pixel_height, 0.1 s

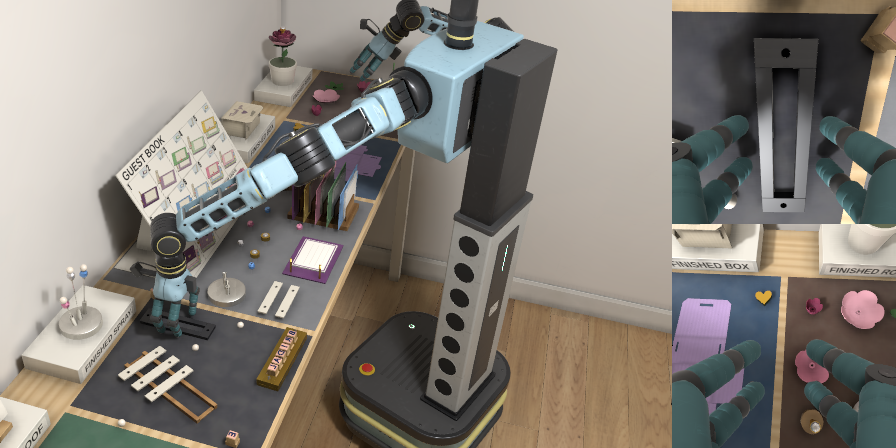R 111 946 2045, -56 82 13, 23 0 97, 33, tips 19 -24 131, 19 24 131, -19 24 131, -19 -24 131. L -287 1127 1179, 0 100 0, 28 0 96, 52, tips 19 34 131, 19 -34 131, -19 -34 131, -19 34 131. Base. Camera 1147, 3 59 81, 100 -4 0

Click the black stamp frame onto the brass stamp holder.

R360069201500500500499t500500500i500500500m500500500r500500500 L176320013500500500499t500500500i500500500m500500500r500500500 B500500500
